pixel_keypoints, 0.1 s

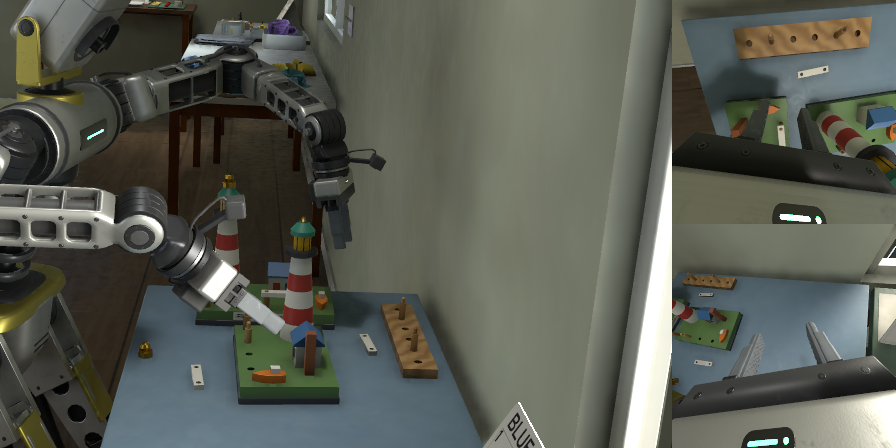R -94 112 1303, 63 56 53, 47 27 -84, 60. L 12 27 1905, 15 96 22, -24 25 -94, 41. Base. Camera 728, 6 -96 -28

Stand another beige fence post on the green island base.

R358555500413616500438649500 L518450508527550509530535510 B500500500
